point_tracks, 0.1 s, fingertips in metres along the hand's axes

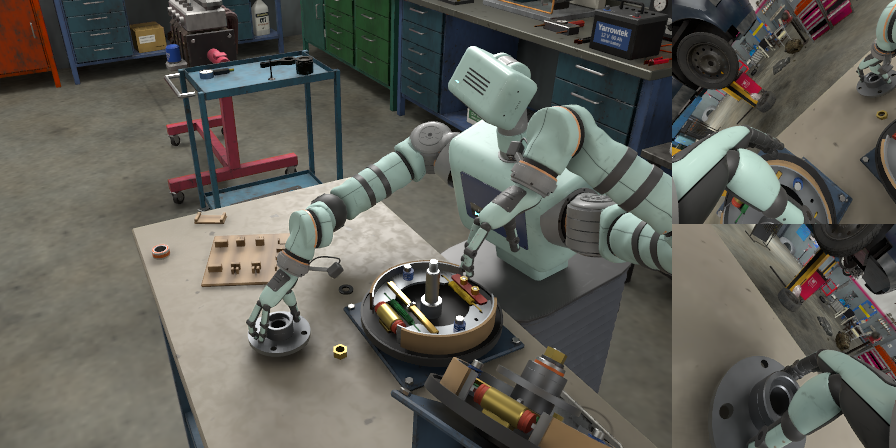R -112 198 1178, 2 86 51, -79 33 -51, 74, tips 13 -4 105, 20 81 107, 5 83 105. L 231 48 909, 3 86 51, 84 -29 45, 81, tips 13 10 103, 18 -89 104, 3 -90 105. Base. Camera 814, -3 -86 -51
0: (272.2, 274.8, 1.117)
1: (297.1, 315.7, 1.202)
2: (256.0, 335.8, 1.154)
3 thumb: (0.013, -0.004, 0.105)
4 index: (0.020, 0.081, 0.107)
5 middle: (0.005, 0.083, 0.105)
10: (498.7, 183.5, 0.848)
11: (514.3, 245.0, 0.932)
12: (464.9, 266.6, 0.887)
13 thumb: (0.013, 0.010, 0.103)
14 index: (0.018, -0.089, 0.104)
15 middle: (0.003, -0.090, 0.105)
base: (0.000, 0.000, 0.000)

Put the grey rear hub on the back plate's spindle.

0: (272.2, 275.4, 1.117)
1: (297.2, 316.2, 1.203)
2: (256.1, 336.4, 1.155)
3 thumb: (0.013, -0.002, 0.105)
4 index: (0.020, 0.085, 0.105)
5 middle: (0.005, 0.081, 0.105)
10: (498.5, 183.7, 0.849)
11: (514.2, 245.2, 0.932)
12: (464.7, 266.8, 0.887)
